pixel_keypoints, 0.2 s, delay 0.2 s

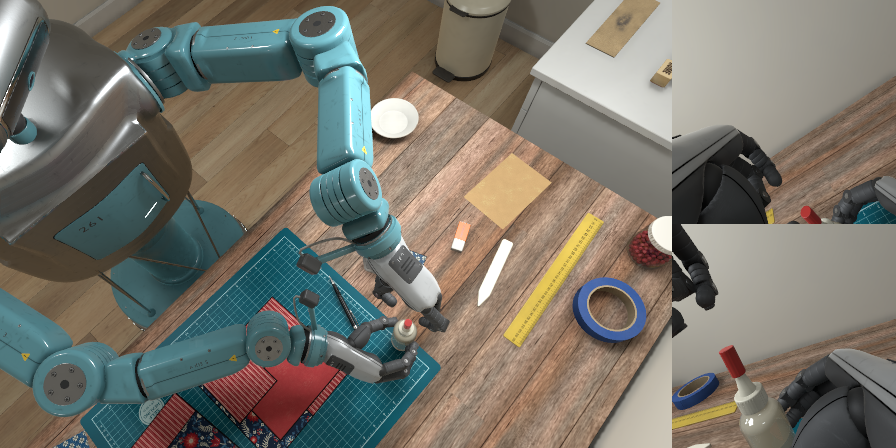R 109 188 756, 77 -28 57, 55 74 -38, 34, tips 15 21 125, 21 71 125, 4 70 125. L 105 131 661, 9 57 82, -80 -45 40, 23, tips 16 -21 106, 17 -74 108, 6 -44 74. Camera 1593, -8 -41 -91

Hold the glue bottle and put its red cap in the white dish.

R509716500557653496570680505t503534489i500478493m500488495 L574579515557624514584649512t500500501i500500500m500500500
